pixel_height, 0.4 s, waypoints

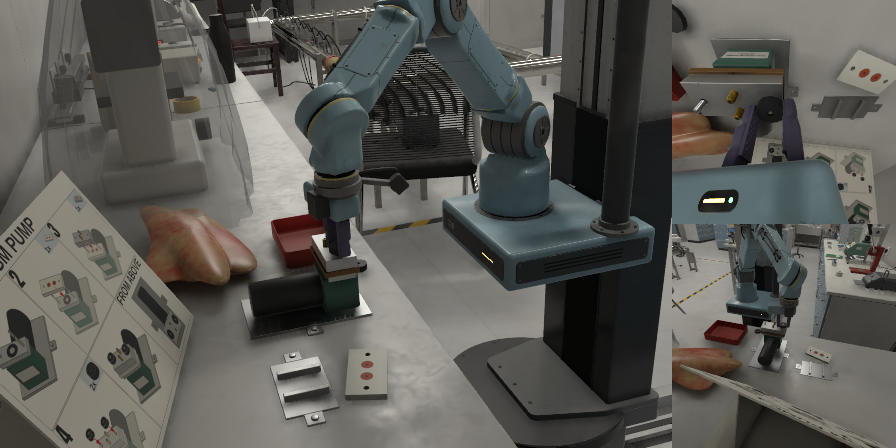R -25 449 950, 0 100 0, 46 0 -89, 28. Camera 570, -3 40 92, 100 8 0

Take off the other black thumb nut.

R347240126500396500472
